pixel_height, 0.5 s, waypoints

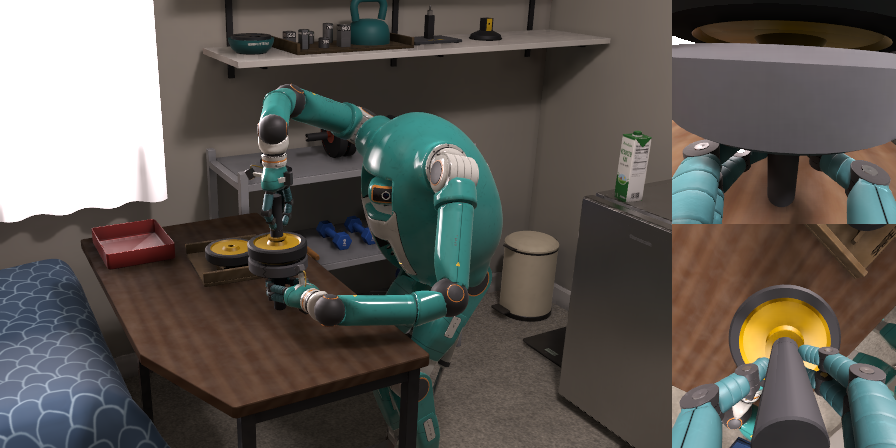R -141 654 1775, 2 100 0, 42 -1 91, 23, tips 0 -20 145, 12 21 146, -12 18 146. L -136 820 1770, -55 9 83, 84 -1 55, 25, tips 0 22 145, 12 -21 146, -12 -21 146. Base. Camera 893, 0 35 94, 100 -1 0

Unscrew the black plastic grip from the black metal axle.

R276221239497373500485t500516493i500483494m500491497 L280283072500500500485t500476490i500521491m500520492 B500500500
